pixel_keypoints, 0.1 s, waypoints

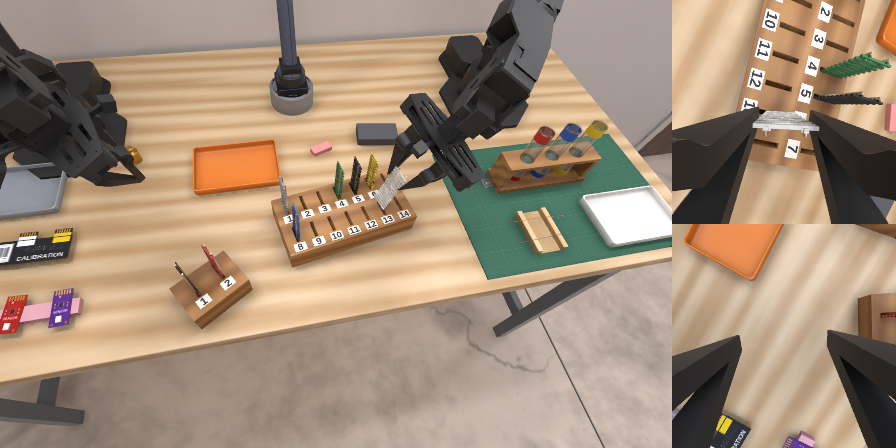R -290 -79 497, 18 32 93, 68 64 -35, 50. L 101 -74 569, -49 46 74, -50 -84 19, 29. Camera 588, 6 -52 -85

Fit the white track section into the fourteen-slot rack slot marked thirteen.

R210335501279392500303436500 L616362512555419510568449514
